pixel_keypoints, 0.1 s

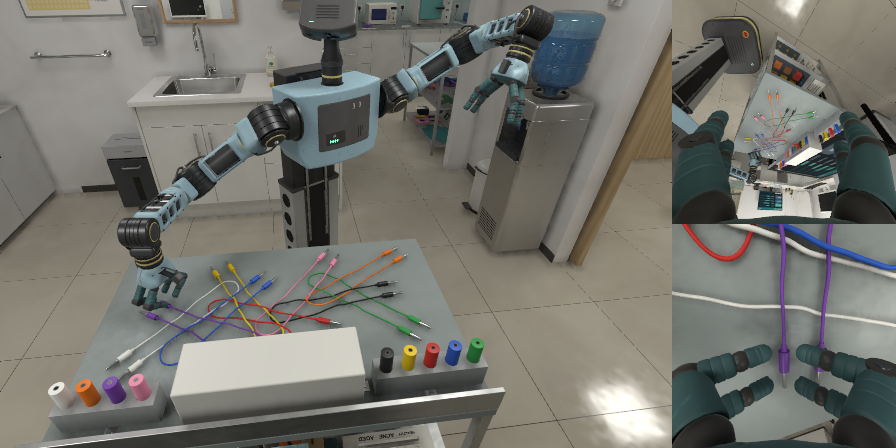R -436 199 964, 1 82 57, -42 52 -74, 20, tips 19 -18 109, 19 18 109, -19 18 109, -19 -18 109. L 410 -292 987, -32 88 33, 57 47 -67, 112, tips 19 66 131, 19 -66 131, -19 -66 131, -19 66 131. Base. Camera 734, -1 -82 -57

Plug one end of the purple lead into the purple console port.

R323574513340619509331632515t500500500i500500500m500500500r500500500 L676264500676344500633324500 B500500500
